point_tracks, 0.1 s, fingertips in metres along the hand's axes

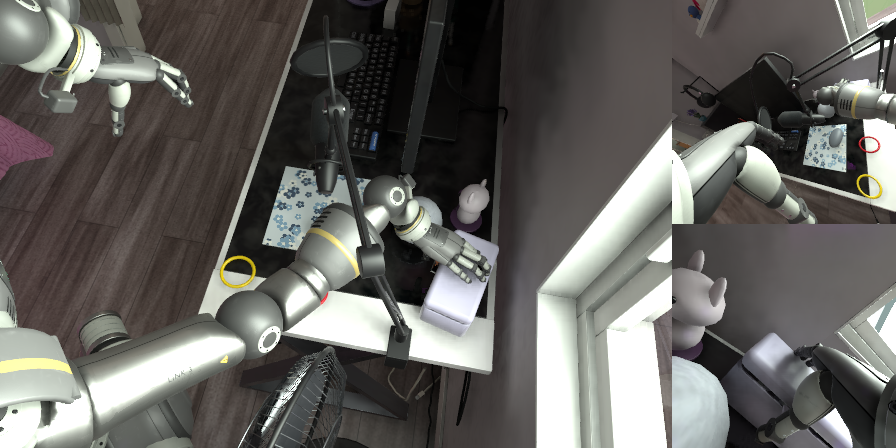R 209 70 1002, 20 58 79, 89 22 -39, 81, tips 12 -1 104, 17 111 91, 3 113 89, -11 110 90, -24 88 85. L -246 -147 720, 0 51 86, -83 48 -29, 81, tips 13 10 103, 18 -89 104, 3 -90 105, -11 -90 102, -24 -88 86. Camera 957, 0 -51 -86
0: (444.2, 223.0, 0.908)
1: (421.2, 254.0, 1.022)
2: (473.9, 267.4, 0.982)
3 thumb: (0.012, -0.001, 0.104)
4 index: (0.017, 0.111, 0.091)
5 middle: (0.003, 0.113, 0.089)
6 ring: (-0.011, 0.110, 0.090)
7 little: (-0.024, 0.088, 0.085)
10: (120.7, 40.7, 0.617)
11: (115.8, 128.9, 0.706)
12: (185.5, 97.4, 0.735)
13 thumb: (0.013, 0.010, 0.103)
14 index: (0.018, -0.089, 0.104)
15 middle: (0.003, -0.090, 0.105)
16 ring: (-0.011, -0.090, 0.102)
17 little: (-0.024, -0.088, 0.086)

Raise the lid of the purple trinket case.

0: (445.2, 236.6, 0.931)
1: (415.2, 262.3, 1.045)
2: (466.0, 279.1, 1.015)
3 thumb: (0.012, -0.013, 0.102)
4 index: (0.018, 0.085, 0.106)
5 middle: (0.004, 0.110, 0.091)
6 ring: (-0.011, 0.106, 0.092)
7 little: (-0.024, 0.089, 0.085)
10: (125.0, 43.4, 0.623)
11: (118.8, 130.7, 0.711)
12: (188.1, 99.8, 0.740)
